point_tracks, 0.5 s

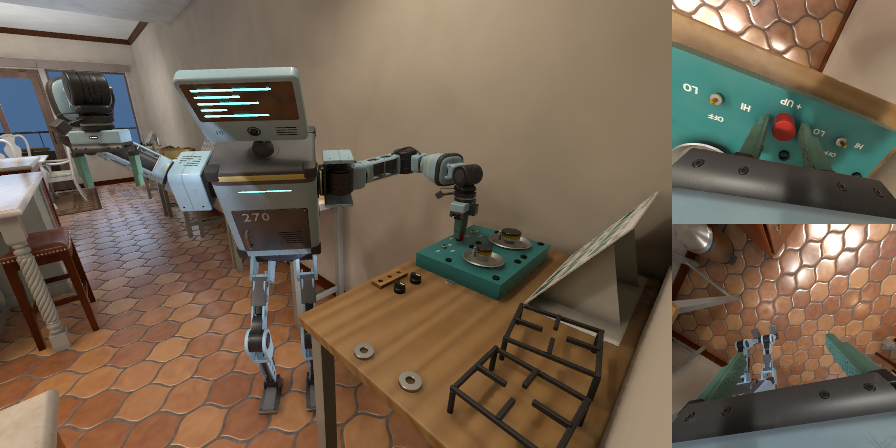R -545 -104 734, 2 94 35, -100 4 -5, 110. L 440 33 1064, 3 93 35, 68 -28 68, 42. Base. Camera 1343, -2 -94 -35
0: (98.2, 129.6, 0.692)
1: (140.2, 179.8, 0.737)
2: (85.5, 181.7, 0.731)
10: (463.1, 199.7, 1.021)
11: (462.2, 229.7, 1.085)
12: (455.3, 234.9, 1.043)
base: (0.000, 0.000, 0.000)

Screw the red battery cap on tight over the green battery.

0: (98.2, 129.4, 0.692)
1: (140.2, 179.6, 0.737)
2: (85.5, 181.5, 0.731)
10: (463.3, 199.6, 1.022)
11: (452.5, 229.3, 1.090)
12: (465.7, 235.2, 1.037)
